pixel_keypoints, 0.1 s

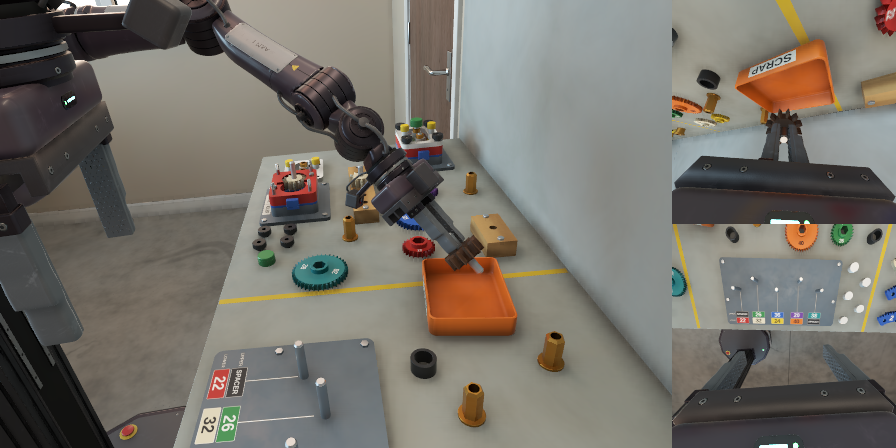R -164 26 304, 9 87 49, 14 48 -87, 110. L 169 24 661, 65 76 -7, 59 -44 67, 11. Base. Camera 470, -9 -87 -49

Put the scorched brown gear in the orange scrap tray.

R178284502284488501217652502 L560441514616527505610536517 B500500500
